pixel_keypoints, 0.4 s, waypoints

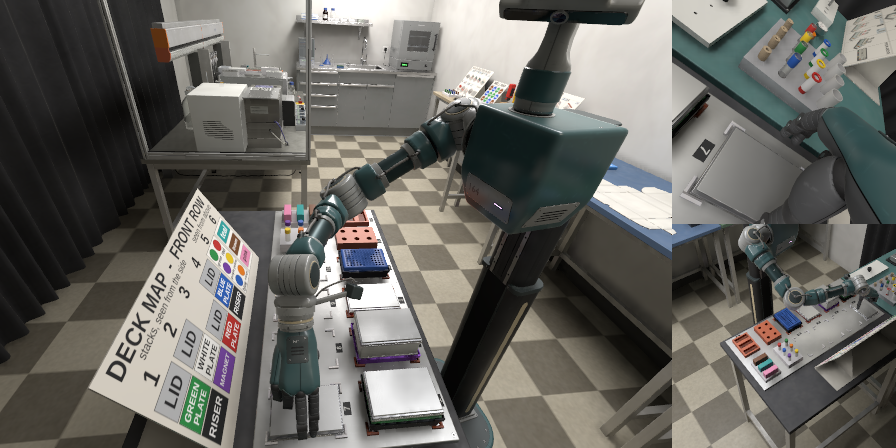R -52 306 555, -5 84 55, 11 55 -83, 91, tips 15 -6 125, 24 100 125, 7 100 126, -10 40 66, -21 39 60. Base. Camera 613, 5 -83 -55

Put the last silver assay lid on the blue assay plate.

R469716547469730538471824543t500500500r500500500l501500500
